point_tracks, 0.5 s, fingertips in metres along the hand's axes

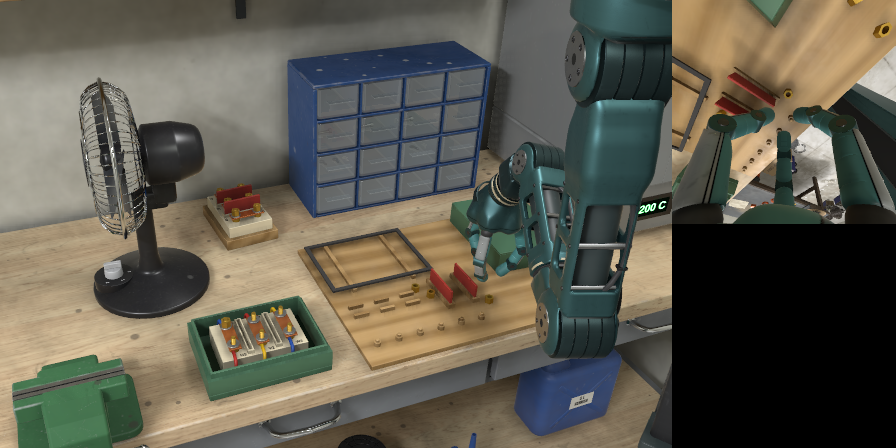R 265 76 1295, -3 85 52, 48 47 -74, 27, tips 0 -22 152, 19 11 153, -19 11 153. Base. Camera 833, 2 -85 -53
0: (497.3, 206.9, 1.232)
1: (478.9, 259.5, 1.312)
2: (495.8, 273.5, 1.277)
3 thumb: (0.000, -0.022, 0.152)
4 index: (0.019, 0.011, 0.153)
5 middle: (-0.019, 0.011, 0.153)
base: (0.000, 0.000, 0.000)

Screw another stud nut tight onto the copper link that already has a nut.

0: (499.6, 226.2, 1.258)
1: (483.4, 276.2, 1.340)
2: (497.2, 291.1, 1.303)
